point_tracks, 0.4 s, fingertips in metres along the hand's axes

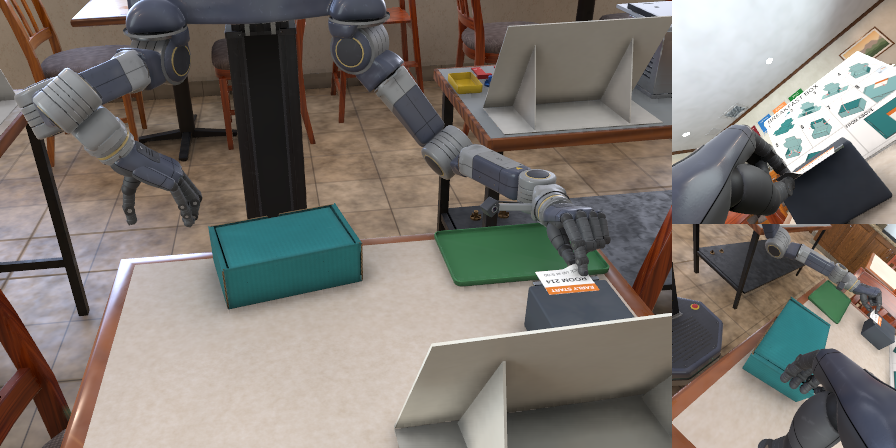R -283 -15 1094, -10 83 55, 95 -9 30, 68, tips 15 5 125, 21 88 125, 4 89 125, -12 89 122, -28 91 109. L 373 71 1046, 11 88 -46, -2 47 88, 0, tips 16 -47 122, 16 -58 125, 6 -44 69, -10 -41 62, -21 -40 56. Base. Camera 1428, -4 -87 -50
0: (154.6, 146.6, 1.028)
1: (129.6, 215.9, 1.081)
2: (186.3, 211.1, 1.108)
3 thumb: (0.015, 0.005, 0.125)
4 index: (0.021, 0.088, 0.125)
5 middle: (0.004, 0.089, 0.125)
6 ring: (-0.012, 0.089, 0.122)
7 little: (-0.028, 0.091, 0.109)
10: (559.1, 201.8, 1.101)
11: (577.1, 272.4, 1.055)
12: (581.5, 267.1, 1.037)
13 thumb: (0.016, -0.047, 0.122)
14 index: (0.016, -0.058, 0.125)
15 middle: (0.006, -0.044, 0.069)
16 ring: (-0.010, -0.041, 0.062)
17 little: (-0.021, -0.040, 0.056)
base: (0.000, 0.000, 0.000)

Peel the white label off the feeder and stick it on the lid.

0: (154.5, 146.5, 1.029)
1: (129.7, 215.9, 1.081)
2: (186.2, 211.0, 1.108)
7 little: (-0.028, 0.090, 0.109)
10: (559.5, 200.0, 1.100)
11: (577.5, 270.7, 1.053)
12: (581.9, 265.3, 1.035)
13 thumb: (0.017, -0.059, 0.116)
14 index: (0.019, -0.041, 0.118)
15 middle: (0.006, -0.044, 0.068)
16 ring: (-0.010, -0.042, 0.061)
